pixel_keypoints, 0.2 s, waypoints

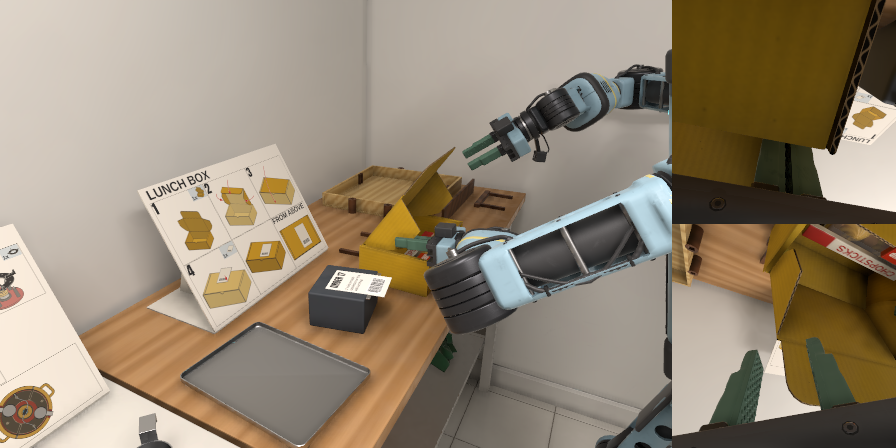R 319 -155 1106, -81 47 36, 6 68 -73, 38. L 140 37 992, -86 -8 50, -50 33 -80, 2. Base. Camera 1381, -2 -92 -38

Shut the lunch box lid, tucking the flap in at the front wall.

R677332492628372492639395489 L620533500564526502565523497 B500500500
